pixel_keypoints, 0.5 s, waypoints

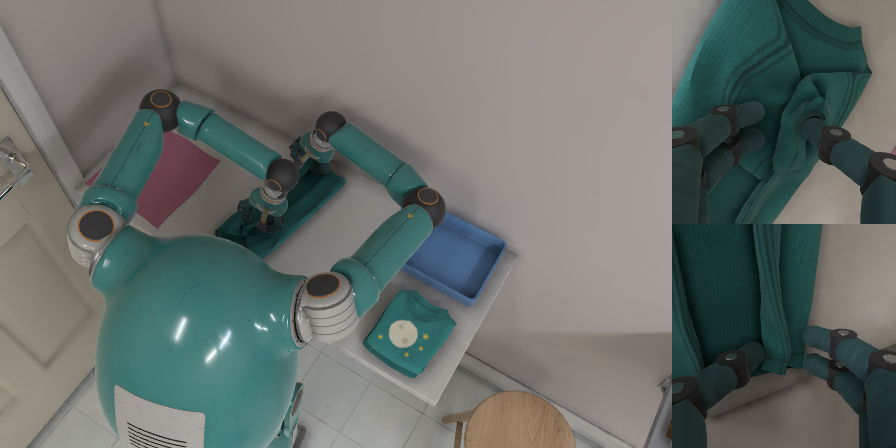R -76 -161 1782, -28 26 93, -74 -67 -3, 28, tips 0 -23 145, 12 22 147, -12 22 146. L -191 -7 1678, -33 42 85, -91 -37 -17, 28, tips 0 23 145, 12 -23 147, -12 -22 146. Base. Camera 2280, 1 -51 -86

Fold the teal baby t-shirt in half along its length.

R470367503481417494463400504t500499500i500500500m500500500 L418456499410493504433501496t500501501i500500500m500500500 B500500500
